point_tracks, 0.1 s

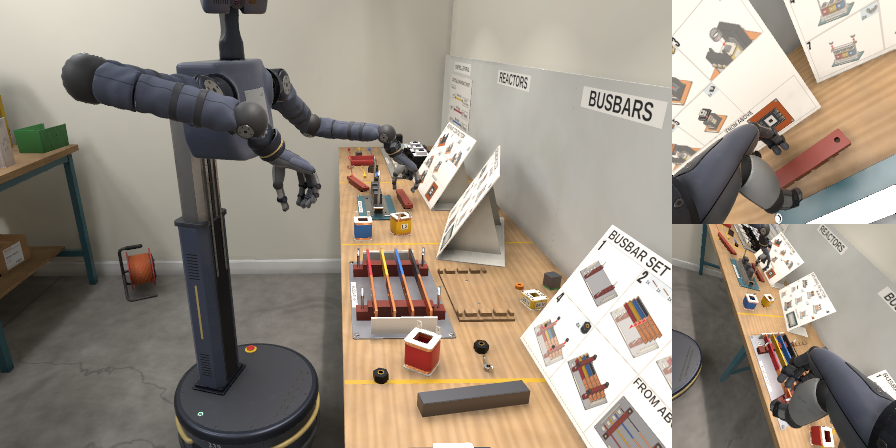R -95 -48 1089, 2 94 35, 76 -24 60, 25, tips 15 27 125, 21 67 125, 4 67 125, -13 67 121, -28 69 109. L 268 -143 1914, -14 93 34, -99 -12 -10, 58, tips 15 -11 124, 24 -83 126, 6 -83 125, -10 -40 66, -21 -39 59. Base. Camera 1464, -1 -93 -36
0: (289.7, 148.6, 1.047)
1: (284.0, 203.9, 1.075)
2: (300.5, 199.6, 1.103)
3: (0.015, 0.027, 0.125)
4: (0.021, 0.067, 0.125)
5: (0.004, 0.067, 0.125)
6: (-0.013, 0.067, 0.121)
7: (-0.028, 0.069, 0.109)
10: (409.1, 156.8, 1.873)
11: (393.5, 185.4, 1.911)
12: (412.8, 187.8, 1.918)
13: (0.015, -0.011, 0.124)
14: (0.024, -0.083, 0.126)
15: (0.006, -0.083, 0.125)
16: (-0.010, -0.040, 0.066)
17: (-0.021, -0.039, 0.059)
base: (0.000, 0.000, 0.000)

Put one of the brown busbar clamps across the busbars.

0: (289.7, 148.6, 1.047)
1: (283.9, 203.9, 1.075)
2: (300.4, 199.6, 1.103)
10: (408.9, 162.2, 1.881)
11: (394.6, 190.7, 1.918)
12: (411.3, 192.8, 1.925)
13: (0.015, -0.016, 0.124)
14: (0.024, -0.078, 0.126)
15: (0.006, -0.078, 0.125)
16: (-0.010, -0.040, 0.067)
